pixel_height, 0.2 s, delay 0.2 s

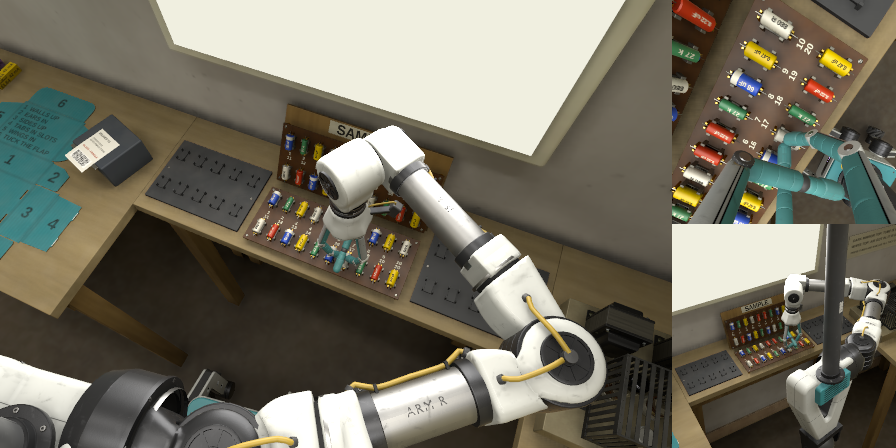R 5 835 369, 0 100 0, -40 0 -92, 32, tips 0 53 154, 4 4 202, -7 5 202. Base. Camera 873, -2 88 47, 100 2 0

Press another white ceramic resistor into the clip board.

R361260038500500500501t500500500i502499497m501497496
